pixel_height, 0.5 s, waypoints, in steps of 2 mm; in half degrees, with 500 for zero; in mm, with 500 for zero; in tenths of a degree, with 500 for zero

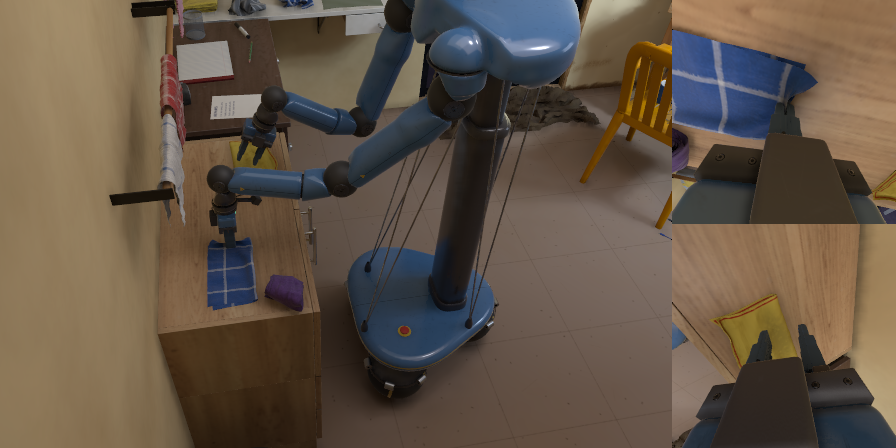R -261 1210 1498, -41 91 -7, -90 -42 -7, 40. L -293 1310 1235, 1 99 -10, -17 10 98, 2. Base. Camera 2124, 1 71 71, 100 -1 0

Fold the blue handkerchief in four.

R247157457 L229238418517500503498 B500500500
